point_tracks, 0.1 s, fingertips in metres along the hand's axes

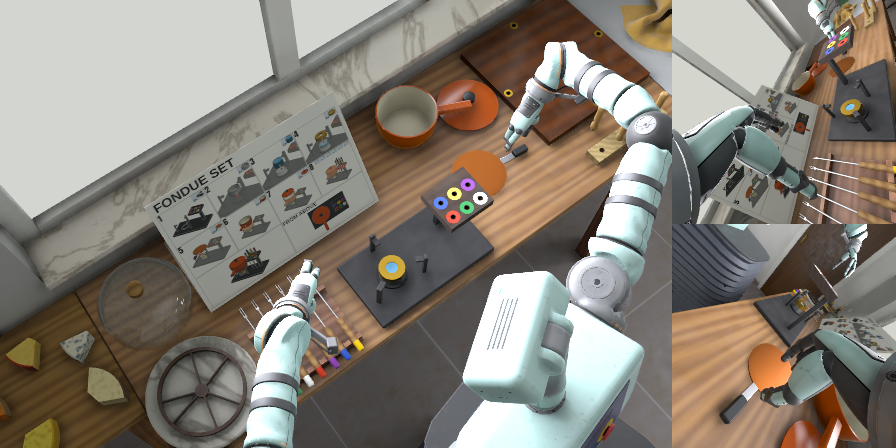R 402 -186 1705, -1 49 87, -73 59 -35, 30, tips 13 10 105, 13 68 105, 6 37 62. L -47 132 1403, 7 25 97, -13 96 -24, 81, tips 13 10 103, 18 -89 104, 3 -90 105. Base. Camera 1558, -5 -44 -90
0: (528.4, 105.7, 1.600)
1: (523.0, 133.1, 1.713)
2: (508.5, 145.7, 1.696)
3 thumb: (0.013, 0.010, 0.105)
4 index: (0.013, 0.068, 0.105)
5 middle: (0.006, 0.037, 0.062)
10: (302.2, 283.5, 1.287)
11: (305.6, 322.2, 1.391)
12: (313.3, 268.2, 1.415)
13 thumb: (0.013, 0.010, 0.103)
14 index: (0.018, -0.089, 0.104)
15 middle: (0.003, -0.090, 0.105)
base: (0.000, 0.000, 0.000)

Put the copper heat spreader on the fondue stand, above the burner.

0: (533.3, 106.2, 1.624)
1: (528.3, 134.1, 1.737)
2: (511.7, 144.1, 1.722)
4 index: (0.013, 0.069, 0.105)
10: (302.0, 283.6, 1.287)
11: (305.5, 322.3, 1.391)
12: (313.2, 268.3, 1.415)
